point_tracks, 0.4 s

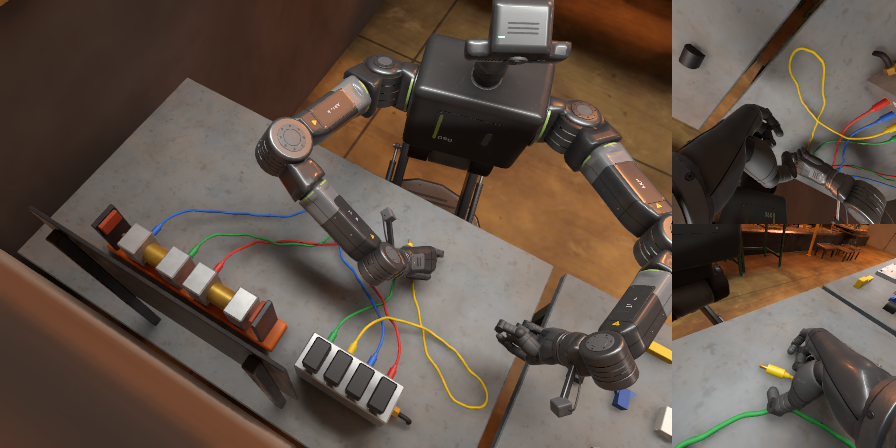R 188 72 1181, -3 2 100, 100 2 3, 40, tips 20 9 115, 15 84 111, 6 44 74, -10 41 63, -21 39 59. L 313 207 955, -73 -39 56, -32 -53 -78, 14, tips 17 -26 107, 18 -68 108, 6 -43 74, -10 -41 66, -21 -39 60. Base. Camera 1943, 2 -44 -90
0: (422.6, 254.8, 1.061)
1: (399.9, 252.5, 1.180)
2: (424.3, 252.9, 1.182)
3: (0.020, 0.009, 0.115)
4: (0.015, 0.084, 0.111)
5: (0.006, 0.044, 0.074)
6: (-0.010, 0.041, 0.063)
7: (-0.021, 0.039, 0.059)
10: (553.8, 361.5, 0.888)
11: (493.4, 324.9, 0.942)
12: (494.4, 331.2, 0.969)
13: (0.017, -0.026, 0.107)
14: (0.018, -0.068, 0.108)
15: (0.006, -0.043, 0.074)
16: (-0.010, -0.041, 0.066)
17: (-0.021, -0.039, 0.060)
base: (0.000, 0.000, 0.000)

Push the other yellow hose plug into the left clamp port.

0: (421.3, 254.0, 1.042)
1: (401.7, 251.6, 1.162)
2: (421.0, 251.8, 1.163)
3: (0.016, 0.019, 0.107)
4: (0.017, 0.071, 0.108)
6: (-0.010, 0.040, 0.066)
10: (553.0, 361.9, 0.888)
11: (492.5, 325.3, 0.941)
12: (493.6, 331.6, 0.968)
15: (0.006, -0.044, 0.073)
base: (0.000, 0.000, -0.001)
